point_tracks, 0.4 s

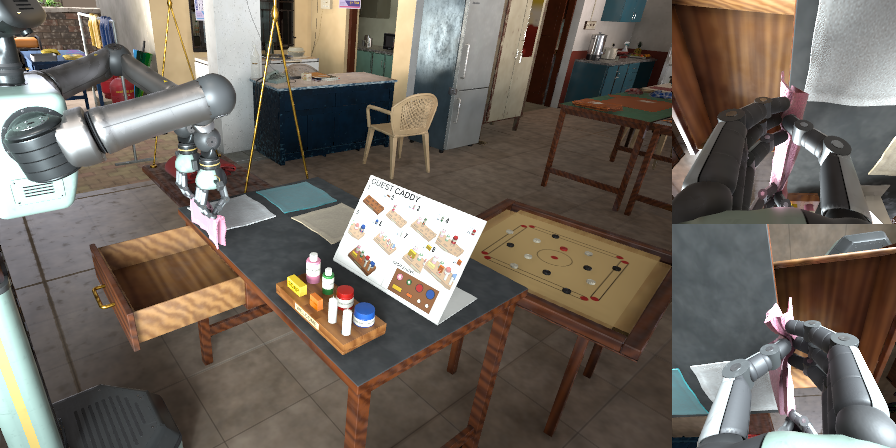R -381 -38 1413, -3 90 44, -81 24 -54, 1, tips 0 -1 141, 23 11 144, 0 18 147, -23 10 144. L -485 -104 1533, -2 89 46, 80 -25 54, 0, tips 0 8 143, 23 -3 143, 0 -10 148, -23 0 145. Base. Camera 1565, 4 -89 -45
0: (210.2, 174.7, 1.360)
1: (217.0, 210.1, 1.418)
2: (210.6, 211.6, 1.407)
3: (0.000, -0.001, 0.141)
4: (0.023, 0.011, 0.144)
5: (0.000, 0.018, 0.147)
6: (-0.023, 0.010, 0.144)
10: (188.3, 158.8, 1.478)
11: (195.6, 191.8, 1.538)
12: (189.8, 193.1, 1.527)
13: (0.000, 0.008, 0.143)
14: (0.023, -0.003, 0.143)
15: (0.000, -0.010, 0.148)
16: (-0.023, 0.000, 0.145)
base: (0.000, 0.000, 0.000)

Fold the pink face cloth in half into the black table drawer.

0: (193.0, 178.6, 1.357)
1: (200.3, 214.0, 1.415)
2: (194.1, 215.5, 1.404)
3: (0.000, 0.011, 0.134)
4: (0.023, 0.009, 0.143)
5: (0.000, 0.003, 0.142)
6: (-0.023, 0.007, 0.142)
10: (172.1, 162.4, 1.475)
11: (179.7, 195.4, 1.534)
12: (173.9, 196.7, 1.523)
13: (0.000, -0.007, 0.135)
14: (0.023, -0.003, 0.142)
15: (0.000, 0.006, 0.141)
16: (-0.023, 0.007, 0.142)
